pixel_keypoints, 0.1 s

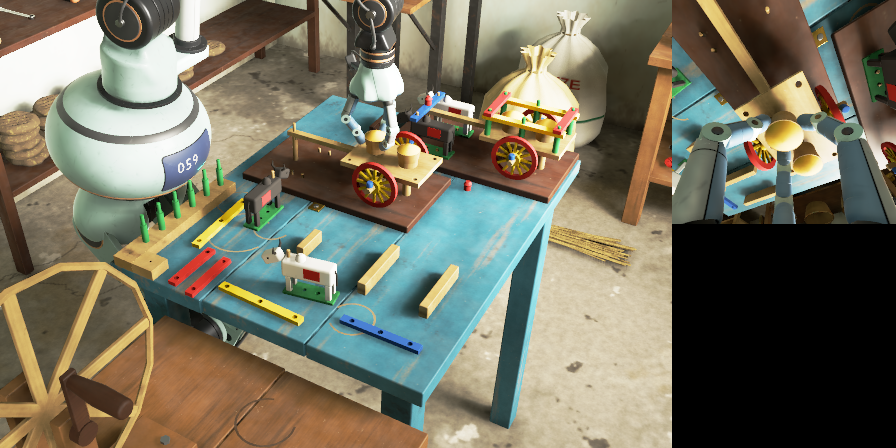R 73 -161 1479, 1 81 59, 100 0 -2, 36, tips 0 -25 146, 22 13 146, -23 13 146. Base. Camera 849, -1 -81 -58

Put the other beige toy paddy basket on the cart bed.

R540286503528374503549374503t500510497i488493495m513493495
